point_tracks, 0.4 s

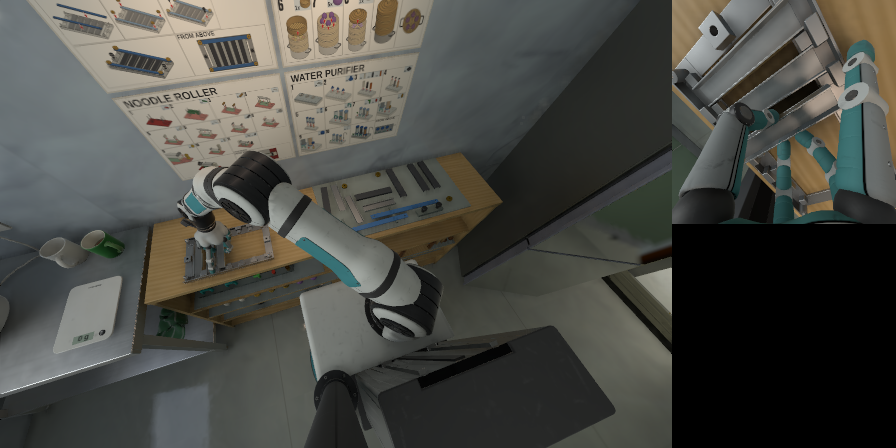R -448 94 869, -11 59 80, 94 -19 27, 29, tips 0 -23 147, 100 -32 140, 13 18 146, -13 18 146, -89 -29 145. Base. Camera 1631, 0 -51 -86
0: (208.9, 229.9, 0.773)
1: (212.6, 248.7, 0.863)
2: (226.2, 246.0, 0.876)
3: (0.000, -0.023, 0.147)
4: (0.100, -0.032, 0.140)
5: (0.013, 0.018, 0.146)
6: (-0.013, 0.018, 0.146)
7: (-0.089, -0.029, 0.145)
base: (0.000, 0.000, 0.000)

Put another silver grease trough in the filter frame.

0: (210.5, 228.8, 0.779)
1: (216.8, 247.8, 0.870)
2: (226.1, 246.2, 0.878)
3: (0.000, -0.012, 0.141)
5: (0.012, 0.009, 0.143)
6: (-0.013, 0.010, 0.143)
7: (-0.090, -0.029, 0.145)
